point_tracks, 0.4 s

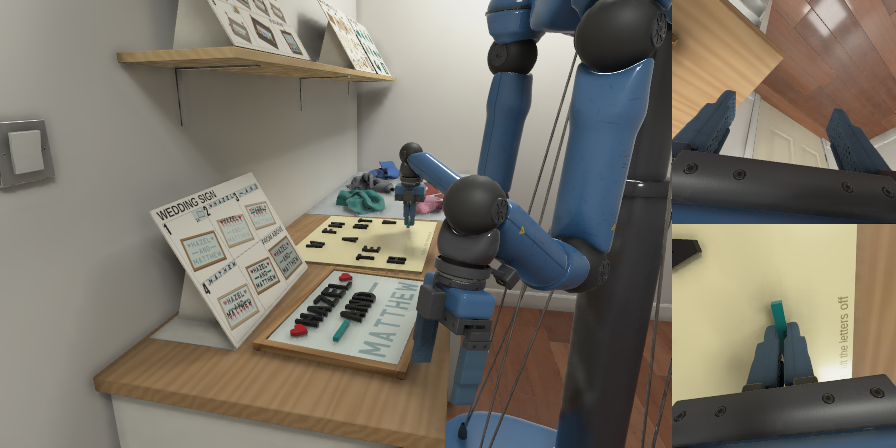R 246 -10 1490, 2 96 28, 95 6 -30, 9. L 138 195 587, -15 98 16, 30 20 -93, 94. Base. Camera 463, -2 -96 -28
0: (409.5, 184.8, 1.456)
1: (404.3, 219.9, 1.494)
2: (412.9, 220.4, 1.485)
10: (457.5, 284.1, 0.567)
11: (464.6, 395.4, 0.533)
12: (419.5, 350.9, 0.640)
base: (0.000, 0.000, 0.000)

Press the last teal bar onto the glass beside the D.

0: (402.1, 191.5, 1.362)
1: (397.8, 228.7, 1.399)
2: (404.3, 229.3, 1.393)
10: (457.6, 284.1, 0.567)
11: (464.7, 395.5, 0.533)
12: (419.6, 350.9, 0.640)
